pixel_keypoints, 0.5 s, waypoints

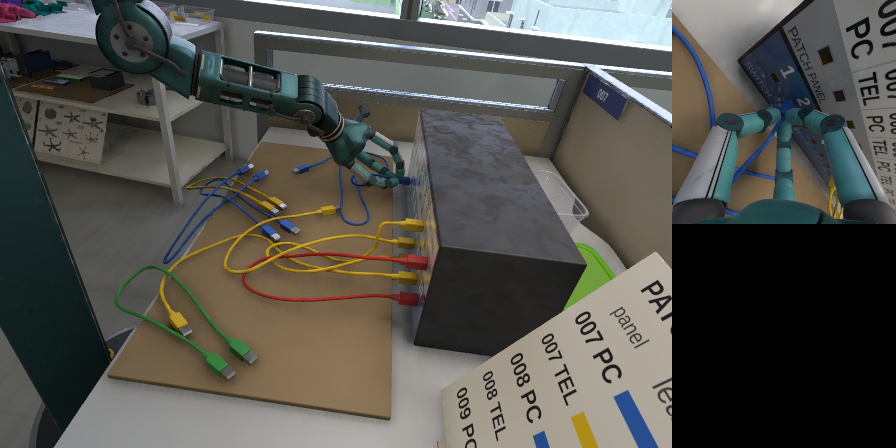R 116 -94 834, 79 55 26, 19 17 -97, 6, tips 0 -14 151, 10 6 151, -8 4 152. Base. Camera 442, 7 -82 -57

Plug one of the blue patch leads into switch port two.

R513376500558429497562429504t500512494i484491490m516491489 B500500500
